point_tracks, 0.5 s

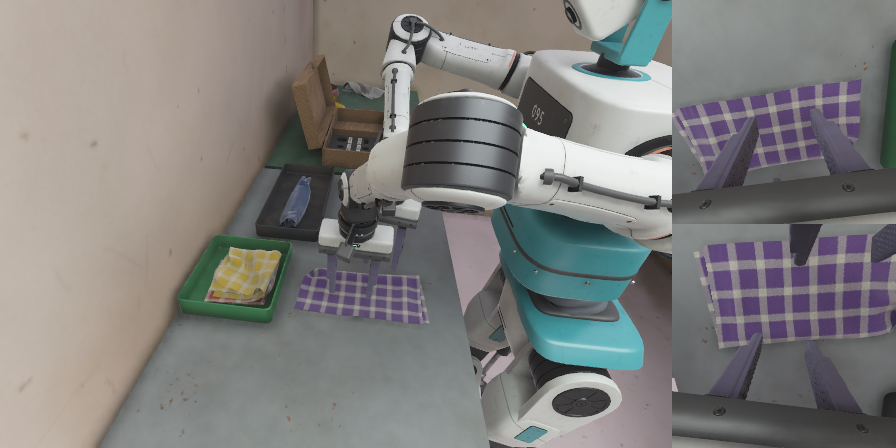R 102 82 860, -4 81 58, -95 -21 24, 53. L 31 131 778, -4 73 69, -99 -12 8, 65. Base. Camera 624, 4 -81 -58
0: (385.9, 215.4, 0.791)
1: (395.7, 262.7, 0.851)
2: (364.2, 255.2, 0.869)
10: (354.1, 246.8, 0.696)
11: (329.5, 283.9, 0.782)
12: (370.5, 289.5, 0.775)
base: (0.000, 0.000, 0.000)

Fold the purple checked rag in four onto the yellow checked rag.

0: (368.5, 213.8, 0.795)
1: (379.9, 258.7, 0.862)
2: (348.0, 255.4, 0.868)
10: (366.3, 249.9, 0.693)
11: (340.8, 286.5, 0.780)
12: (382.1, 291.8, 0.773)
base: (0.000, 0.000, 0.001)
